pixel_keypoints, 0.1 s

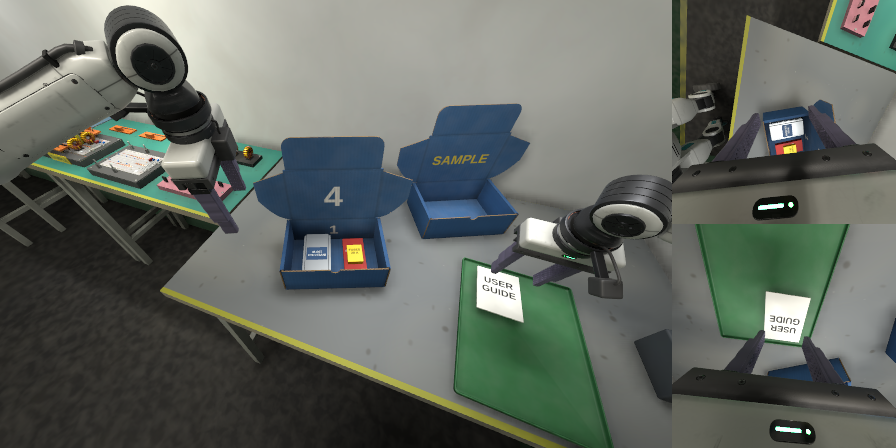R 384 104 526, 10 48 87, -93 -28 26, 70. L -193 -36 470, 0 54 84, -6 -84 54, 90. Base. Head 0 47. Camera 562, 0 -68 -73

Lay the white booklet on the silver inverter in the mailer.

R705557558704599538640570555 L371398500 B500500500
